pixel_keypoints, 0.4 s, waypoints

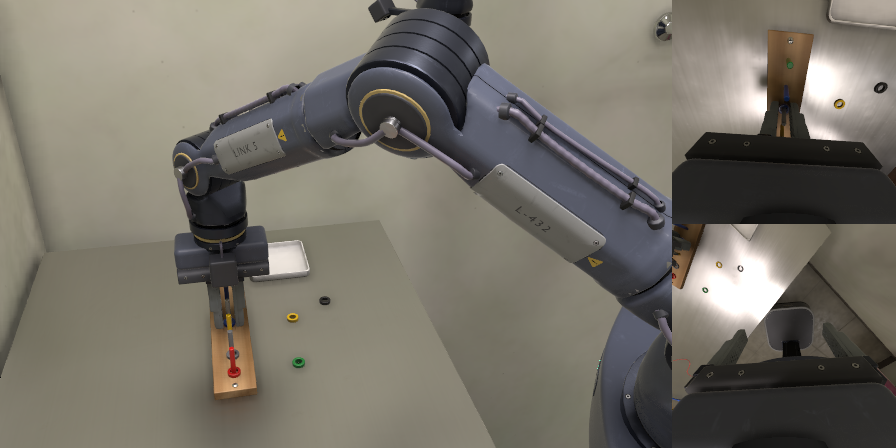R 125 -118 850, 0 87 50, 56 -42 72, 110. L -141 121 864, 0 87 50, 98 -10 16, 15. Camera 1411, 0 -87 -50

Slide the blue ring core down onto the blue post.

R602224500571388500616340500 L383506492403622492380626493
